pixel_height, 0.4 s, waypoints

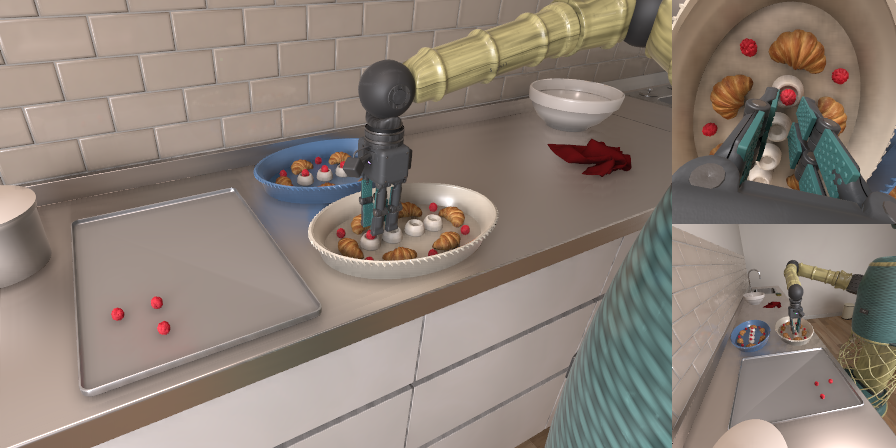R 82 416 693, 1 100 1, -46 0 89, 22. Base. Camera 475, 0 53 85, 100 -1 0

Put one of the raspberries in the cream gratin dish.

R341211091500500500478 B500500500
